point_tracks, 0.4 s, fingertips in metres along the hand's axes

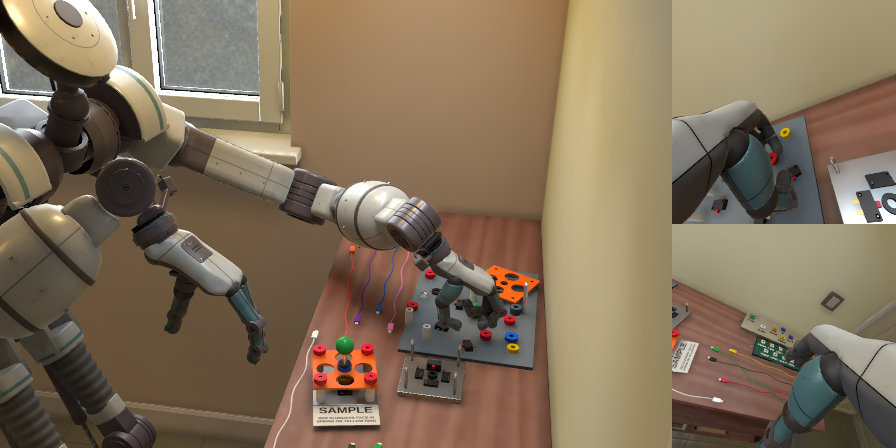R -177 161 1322, -1 89 45, 92 19 -35, 119, tips 21 -14 152, 30 130 154, 6 130 155. L 268 212 1823, 0 93 38, -100 2 -4, 16, tips 24 -33 133, 25 -84 135, 9 -54 93. Base. Camera 1059, 1 -89 -45
0: (209.4, 261.7, 1.268)
1: (173.2, 322.8, 1.346)
2: (255.9, 344.6, 1.297)
3 thumb: (0.021, -0.014, 0.152)
4 index: (0.030, 0.130, 0.154)
5 middle: (0.006, 0.130, 0.155)
10: (471.2, 274.3, 1.778)
11: (459.0, 328.3, 1.823)
12: (476.7, 327.9, 1.824)
13 thumb: (0.024, -0.033, 0.133)
14 index: (0.025, -0.084, 0.135)
15 middle: (0.009, -0.054, 0.093)
base: (0.000, 0.000, 0.000)

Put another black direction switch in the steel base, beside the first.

0: (209.4, 261.6, 1.268)
1: (173.2, 322.7, 1.346)
2: (255.9, 344.6, 1.297)
10: (471.7, 279.9, 1.785)
11: (459.4, 333.4, 1.830)
12: (476.9, 332.5, 1.833)
13 thumb: (0.024, -0.032, 0.133)
14 index: (0.025, -0.083, 0.135)
